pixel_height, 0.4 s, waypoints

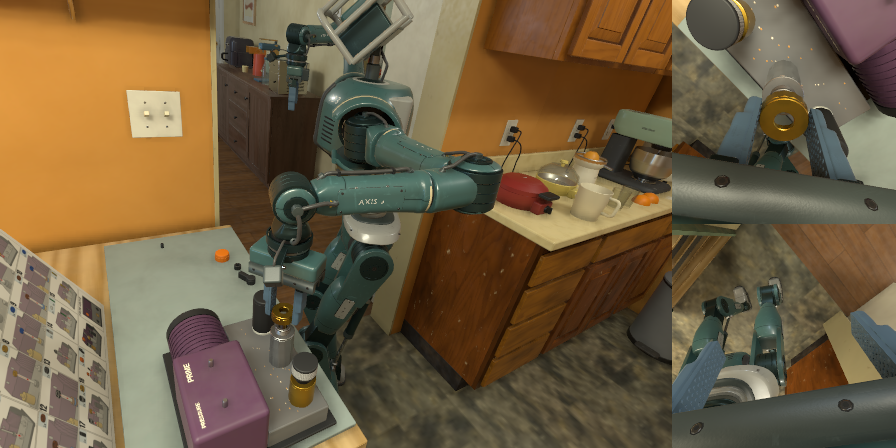R -114 258 1309, 0 100 0, -2 0 100, 110. L -31 432 476, 0 100 0, -93 0 36, 39. Base. Camera 604, 6 47 88, 99 -13 0

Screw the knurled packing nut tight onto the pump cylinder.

R292102346 L283316159500500500490
